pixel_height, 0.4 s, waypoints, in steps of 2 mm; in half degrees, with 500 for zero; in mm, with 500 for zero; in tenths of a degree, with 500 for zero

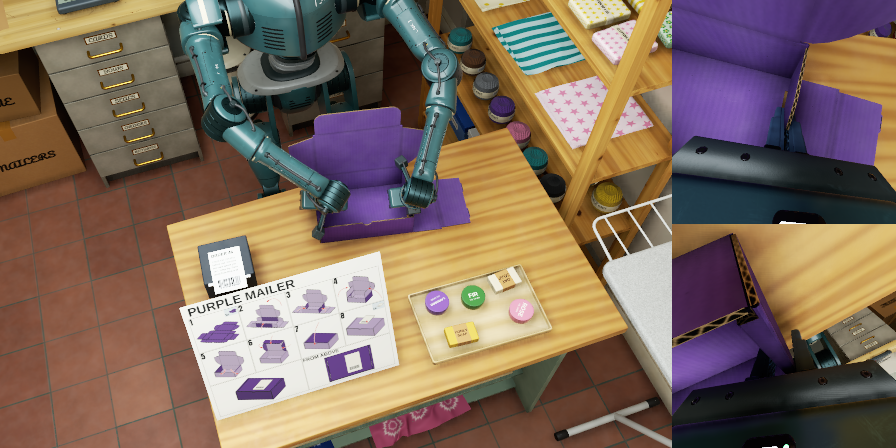R -99 1534 1047, -25 84 49, -97 -23 -9, 22. L 133 1543 1065, -7 85 52, 99 -1 14, 3. Base. Camera 2442, -3 84 54, 100 3 0

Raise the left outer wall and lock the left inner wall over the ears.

R314201456508501499515 L405198446501499500497 B500500500
